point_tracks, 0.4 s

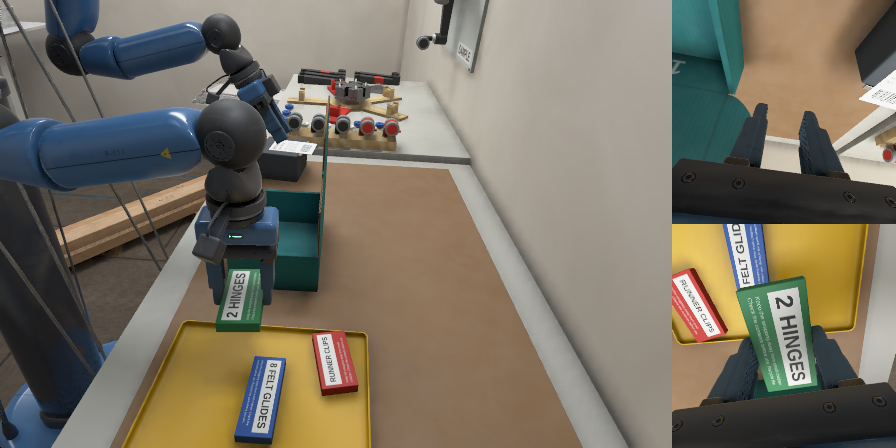R -126 93 575, -6 85 52, -100 -2 -7, 54. L -120 -200 926, 47 76 46, 3 -53 85, 34. Base. Camera 512, 5 -85 -53
0: (236.9, 215.3, 0.512)
1: (270.1, 291.2, 0.577)
2: (214.9, 290.7, 0.572)
10: (249.9, 82.0, 0.871)
11: (282.1, 127.5, 0.949)
12: (278.7, 136.1, 0.903)
base: (0.000, 0.000, 0.000)

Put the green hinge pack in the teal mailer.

0: (264.8, 169.9, 0.623)
1: (289.0, 238.4, 0.687)
2: (245.3, 235.8, 0.686)
10: (249.8, 81.9, 0.871)
11: (282.0, 127.5, 0.949)
12: (278.7, 136.0, 0.903)
